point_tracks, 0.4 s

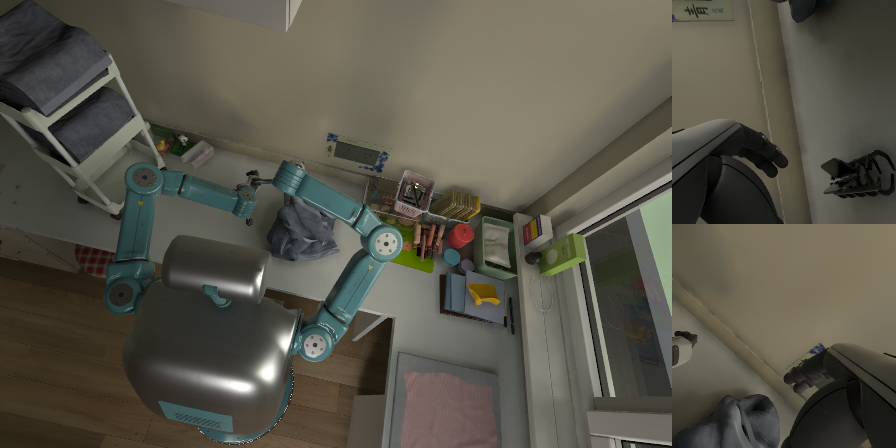R -135 -114 1016, -15 46 88, 19 -86 48, 96, tips 15 -12 123, 21 106 124, 4 106 125. L -356 -151 1250, -69 -17 71, -62 65 -45, 78, tips 15 0 125, 21 -93 125, 4 -94 125. Camera 1928, 15 -46 -88
0: (292.3, 161.4, 0.911)
1: (285.9, 201.5, 0.988)
2: (295.6, 171.0, 1.044)
3: (0.015, -0.012, 0.123)
4: (0.021, 0.106, 0.124)
5: (0.004, 0.106, 0.125)
10: (256.8, 185.7, 1.166)
11: (230.3, 190.6, 1.229)
12: (249.7, 175.2, 1.272)
13: (0.015, 0.000, 0.125)
14: (0.021, -0.093, 0.125)
15: (0.004, -0.094, 0.125)

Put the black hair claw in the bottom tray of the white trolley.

0: (292.2, 161.3, 0.910)
1: (285.9, 201.5, 0.988)
2: (295.6, 171.0, 1.043)
10: (251.9, 194.4, 1.146)
11: (229.2, 192.9, 1.224)
12: (253.3, 182.2, 1.261)
